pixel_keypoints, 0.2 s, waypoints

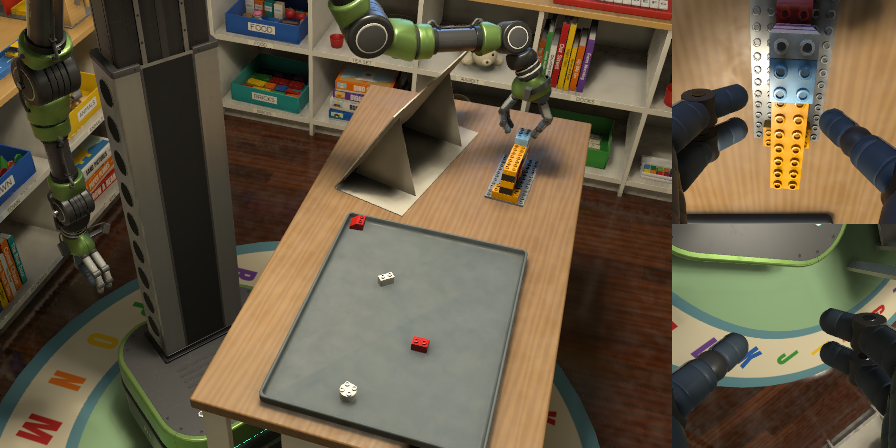R -577 142 1911, 27 87 41, 69 12 -71, 45, tips 0 -32 145, 12 30 147, -12 30 147. L 448 -230 1905, -4 75 66, 90 32 -31, 45, tips 0 31 146, 12 -31 147, -12 -31 147. Base. Camera 1989, 1 -76 -65

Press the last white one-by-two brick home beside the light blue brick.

R242522500255583501270589499t500499500i500500500m500500500 L681306481685379479658361486t500500500i500500500m500500500 B500500500
